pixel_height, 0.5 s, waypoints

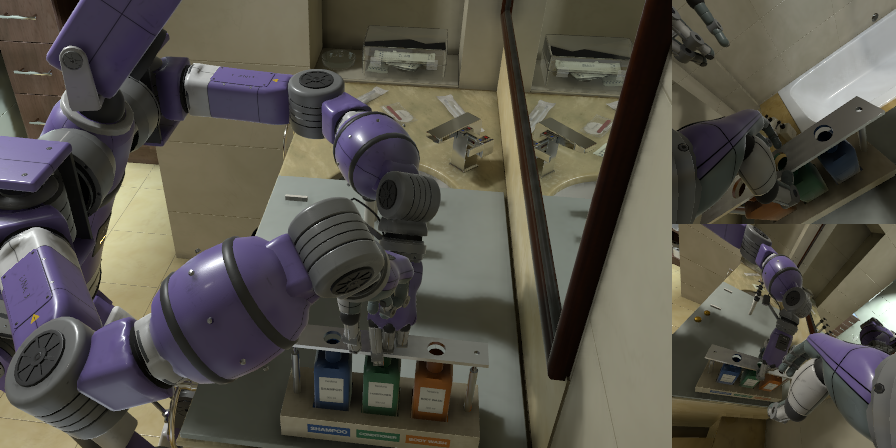R 35 576 568, 0 100 0, 47 0 88, 50, tips 15 14 124, 23 79 125, 7 79 126, -10 40 66. L 62 739 683, -3 100 1, 15 -1 99, 23, tips 17 -20 107, 17 -72 107, 6 -45 63, -10 -42 56. Base. Camera 921, 0 60 80, 100 0 0

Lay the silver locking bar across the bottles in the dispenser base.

R367323346500500500501t500499499i500500500m500500500r500500500 L379351171500500500485t500488496i502512496m500500500r500500500
